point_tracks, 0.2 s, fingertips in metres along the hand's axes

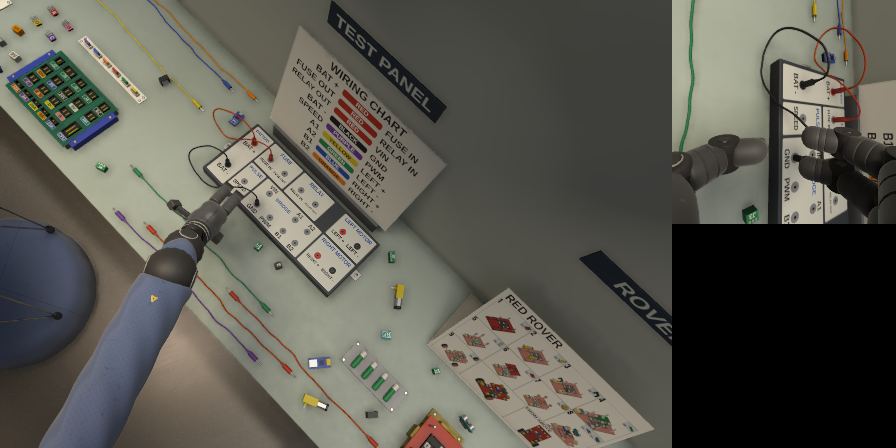R -283 -46 1191, 4 -36 93, 69 -66 -29, 28, tips 0 -26 159, 15 25 160, -15 25 160. Base. Camera 1277, 15 -29 -94
0: (204.1, 221.6, 1.079)
1: (212.2, 210.6, 1.198)
2: (224.6, 197.2, 1.184)
3 thumb: (0.000, -0.026, 0.159)
4 index: (0.015, 0.025, 0.160)
5 middle: (-0.015, 0.025, 0.160)
base: (0.000, 0.000, 0.000)

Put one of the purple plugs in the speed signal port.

0: (189.5, 217.8, 1.080)
1: (201.2, 214.1, 1.202)
2: (206.3, 195.9, 1.189)
